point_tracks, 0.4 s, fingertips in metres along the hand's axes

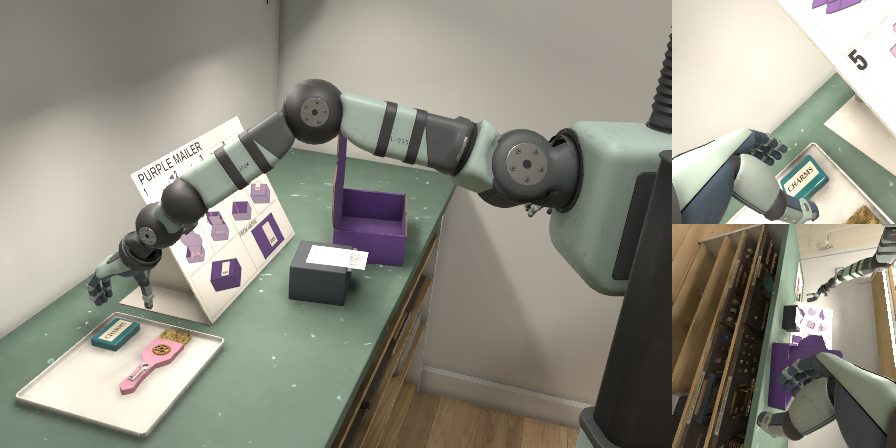R 442 -29 1503, -34 49 80, -91 3 -41, 39, tips 13 13 104, 18 65 105, 4 65 105, -11 66 102. L -351 125 1172, 0 83 55, 95 17 -26, 66, tips 12 0 104, 18 -79 105, 3 -79 105, -11 -79 102. Base. Camera 699, 7 -91 -41
0: (574.4, 179.6, 1.407)
1: (551.0, 209.4, 1.516)
2: (529.0, 210.0, 1.491)
3 thumb: (0.013, 0.013, 0.104)
4 index: (0.018, 0.065, 0.105)
5 middle: (0.004, 0.065, 0.105)
6 ring: (-0.011, 0.066, 0.102)
10: (113.8, 238.5, 1.105)
11: (148.8, 302.5, 1.161)
12: (103.9, 292.1, 1.183)
13 thumb: (0.012, 0.000, 0.104)
14 index: (0.018, -0.079, 0.105)
15 middle: (0.003, -0.079, 0.105)
16 ring: (-0.011, -0.079, 0.102)
base: (0.000, 0.000, 0.000)

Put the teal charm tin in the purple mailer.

0: (574.6, 179.7, 1.408)
1: (551.3, 209.4, 1.516)
2: (529.2, 210.1, 1.492)
10: (110.7, 246.3, 1.110)
11: (144.3, 309.3, 1.166)
12: (101.9, 299.3, 1.187)
13 thumb: (0.012, -0.004, 0.104)
14 index: (0.018, -0.076, 0.105)
15 middle: (0.003, -0.077, 0.105)
16 ring: (-0.011, -0.076, 0.102)
